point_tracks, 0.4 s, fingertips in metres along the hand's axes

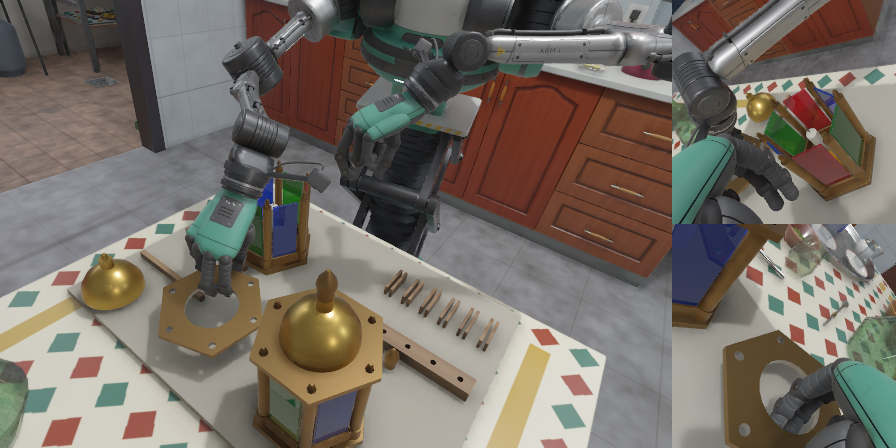R -162 83 607, -19 74 65, -33 58 -75, 26, tips 14 24 124, 24 64 126, 7 66 125, -10 40 62, -21 39 56. L 47 -89 652, -11 79 60, 98 -1 20, 30, tips 15 -24 124, 24 -69 125, 6 -70 125, -10 -40 66, -21 -39 59. Base. Camera 515, 10 -80 -60
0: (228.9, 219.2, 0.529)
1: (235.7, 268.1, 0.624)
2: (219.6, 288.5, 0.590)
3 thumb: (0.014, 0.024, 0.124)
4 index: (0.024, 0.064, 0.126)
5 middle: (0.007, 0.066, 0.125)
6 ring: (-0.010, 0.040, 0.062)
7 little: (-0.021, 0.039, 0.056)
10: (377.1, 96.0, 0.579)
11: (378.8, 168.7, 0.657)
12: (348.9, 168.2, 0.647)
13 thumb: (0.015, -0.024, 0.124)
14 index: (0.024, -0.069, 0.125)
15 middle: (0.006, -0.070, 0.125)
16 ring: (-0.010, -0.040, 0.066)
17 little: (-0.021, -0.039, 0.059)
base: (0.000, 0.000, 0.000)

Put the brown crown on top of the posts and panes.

0: (236.2, 145.7, 0.507)
1: (238.8, 211.7, 0.595)
2: (231.0, 224.6, 0.571)
3 thumb: (0.019, 0.059, 0.111)
4 index: (0.021, 0.045, 0.119)
5 middle: (0.005, 0.049, 0.118)
6 ring: (-0.010, 0.041, 0.058)
7 little: (-0.021, 0.040, 0.052)
10: (377.3, 95.7, 0.580)
11: (379.0, 168.4, 0.657)
12: (349.2, 167.9, 0.647)
13 thumb: (0.015, -0.025, 0.124)
